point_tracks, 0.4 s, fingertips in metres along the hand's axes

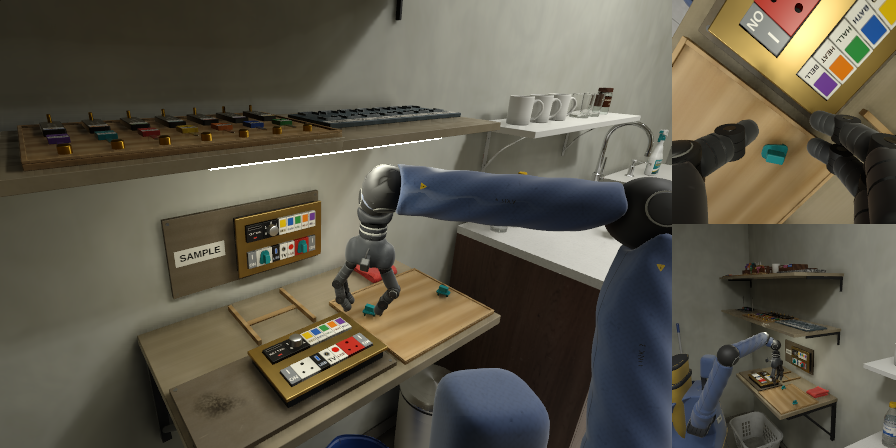R 65 187 944, -8 92 39, -95 -19 24, 50, tips 0 -37 177, 15 35 178, -15 36 178. Base. Camera 602, 2 -93 -38
0: (368.4, 257.3, 0.897)
1: (377.3, 305.8, 0.936)
2: (348.3, 298.8, 0.953)
3 thumb: (0.000, -0.037, 0.177)
4 index: (0.015, 0.035, 0.178)
5 middle: (-0.015, 0.036, 0.178)
base: (0.000, 0.000, 0.000)

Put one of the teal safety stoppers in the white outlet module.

0: (374.6, 250.1, 0.939)
1: (382.5, 297.9, 0.973)
2: (356.5, 288.8, 1.002)
3 thumb: (0.000, -0.038, 0.177)
5 middle: (-0.015, 0.035, 0.178)
